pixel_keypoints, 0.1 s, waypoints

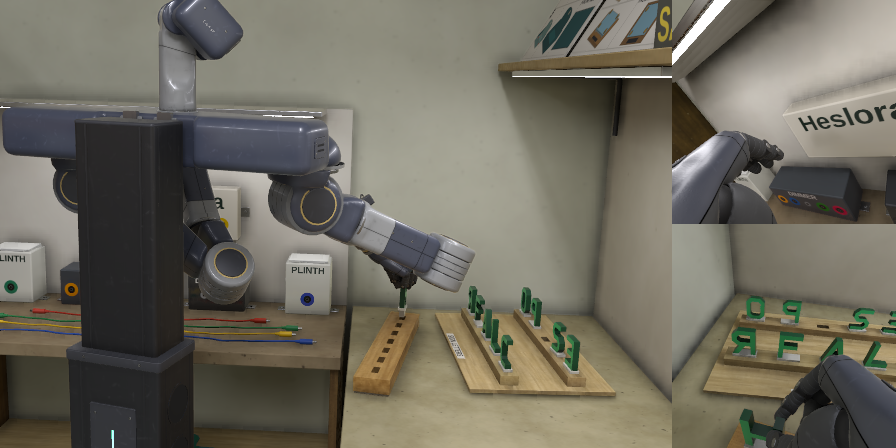R 152 136 1765, 10 76 64, 97 7 -23, 0, tips 15 36 124, 16 59 125, 6 44 67, -10 41 59, -22 41 54. L -380 -57 1726, -11 83 55, 56 51 -65, 96, tips 15 12 123, 21 -106 124, 4 -106 125, -13 -107 122, -28 -104 102. Base. Camera 1462, 3 -98 -19

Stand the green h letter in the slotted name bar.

R560536497562589500568590501t501506498i501495499m500500501r501499501l501499501 L329389500 B500500500
